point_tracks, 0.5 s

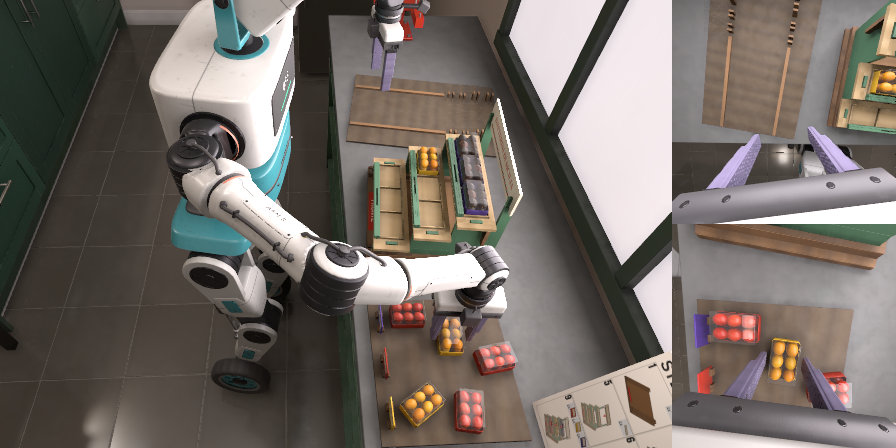R 247 233 1038, -4 61 79, 100 5 1, 64. L 120 -402 1313, -4 61 79, 21 78 -59, 86. Base. Camera 1816, 4 -61 -79
0: (464.5, 305.3, 0.944)
1: (430.9, 331.2, 1.038)
2: (470.0, 332.9, 1.039)
10: (384.7, 33.6, 1.217)
11: (384.8, 86.3, 1.281)
12: (374.4, 62.8, 1.344)
base: (0.000, 0.000, 0.000)

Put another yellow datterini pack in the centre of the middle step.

0: (464.4, 305.2, 0.944)
1: (433.1, 331.2, 1.039)
2: (467.6, 332.7, 1.040)
